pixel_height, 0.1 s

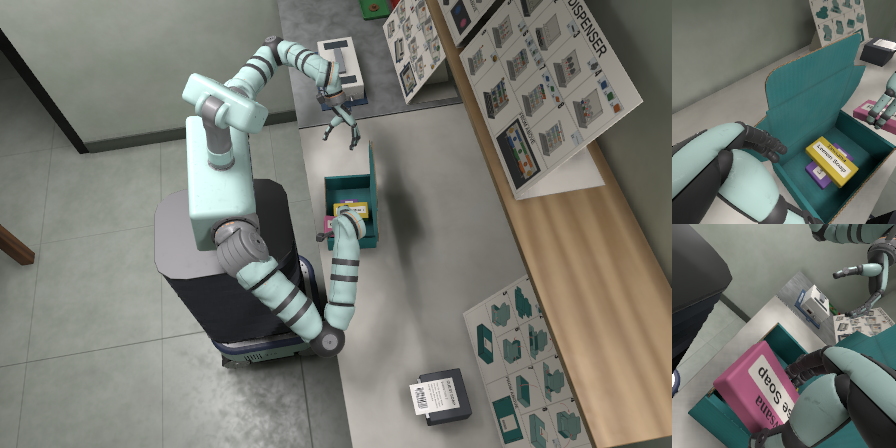R -40 1389 772, -2 100 2, -2 -2 100, 54, tips 13 6 105, 18 73 105, 4 73 105. L -50 1305 1018, -37 79 -50, -93 -31 20, 72, tips 13 3 105, 18 -82 105, 4 -81 105. Base. Camera 1526, -4 87 49, 100 4 0

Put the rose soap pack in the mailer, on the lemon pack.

R346214125500499486485t501519498i499488499m500493499 L338141222500500500501t500500500m500500500 B500500500
